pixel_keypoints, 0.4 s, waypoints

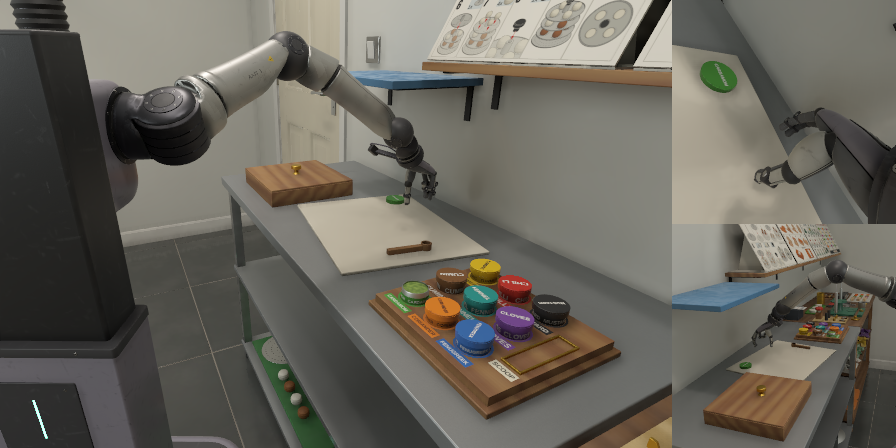R 210 -67 1088, 0 93 38, 80 -23 55, 62, tips 13 2 105, 20 76 106, 5 76 105, -8 34 55. Base. Camera 416, 0 -92 -38

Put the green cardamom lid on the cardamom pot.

R563383610552452600568441611t500500500i500500500m500500500r500500500 B500500500
